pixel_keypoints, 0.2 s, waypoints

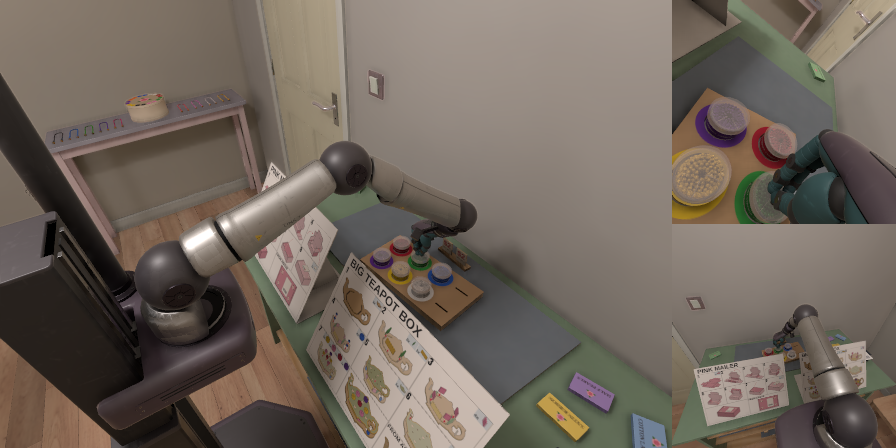R 253 81 1061, 7 77 63, -40 -56 73, 0, tips 15 43 124, 23 50 125, 6 49 124, -10 43 55, -22 42 50. Base. Camera 816, -7 -78 -62

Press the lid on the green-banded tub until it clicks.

R586495504584545503580539503t501510496i499494498m500496498r500500501l501499501 B500500500
